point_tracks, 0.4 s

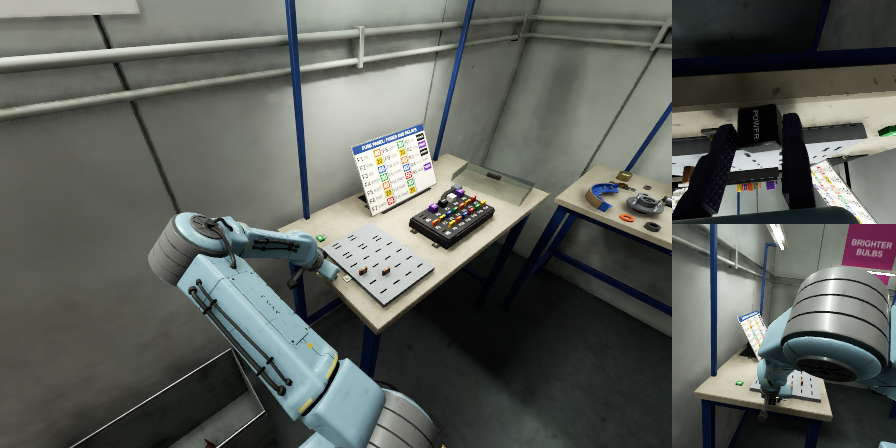R -39 148 928, 31 45 84, -78 -38 50, 37. Base. Head -38 38. Camera 711, 0 -78 -62
0: (308.3, 256.0, 0.828)
1: (329.8, 273.5, 0.914)
2: (316.3, 265.3, 0.942)
base: (0.000, 0.000, 0.000)
head: (-0.670, 0.670)

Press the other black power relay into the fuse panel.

0: (308.3, 256.0, 0.828)
1: (325.4, 270.8, 0.924)
2: (320.6, 267.9, 0.933)
